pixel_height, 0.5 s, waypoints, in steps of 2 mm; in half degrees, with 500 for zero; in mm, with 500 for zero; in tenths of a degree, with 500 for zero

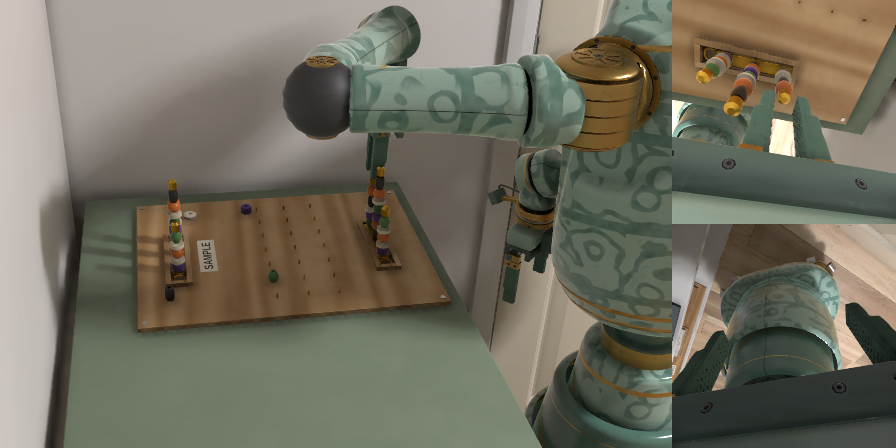R 360 868 1314, 0 100 0, 59 0 81, 110. L 81 622 1248, -4 100 -1, -19 0 98, 19. Base. Camera 1583, 2 50 86, 100 -3 0

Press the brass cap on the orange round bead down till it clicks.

R524279358 L374163483500500496500 B500500500
